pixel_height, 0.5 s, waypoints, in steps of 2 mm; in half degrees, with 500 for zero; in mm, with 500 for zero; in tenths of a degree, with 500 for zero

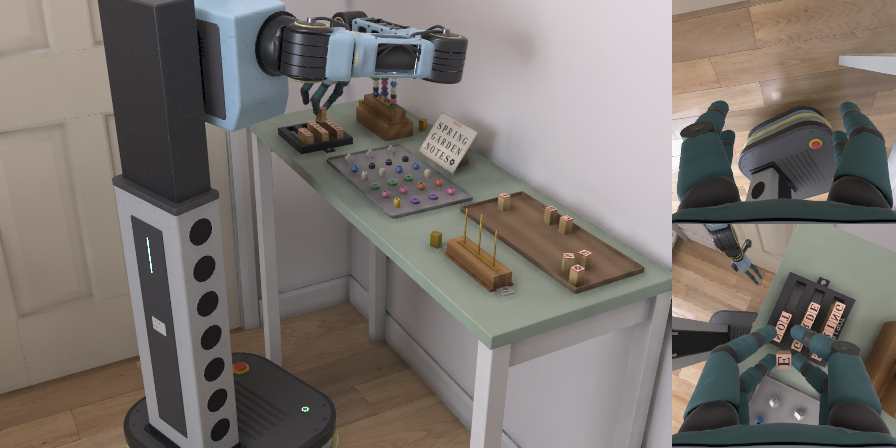R -55 687 1904, -36 89 27, 64 2 77, 14, tips 19 -15 131, 19 15 131, -19 15 131, -19 -16 131. L -452 1162 1970, 0 100 0, 96 0 30, 112, tips 19 66 131, 19 -66 131, -19 -66 131, -19 66 131. Base. Camera 1626, -1 47 88, 100 1 0

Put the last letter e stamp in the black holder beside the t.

R295110446503547501499t500500500i500500500m500496499r500506498 L174262232499500500500 B500501500
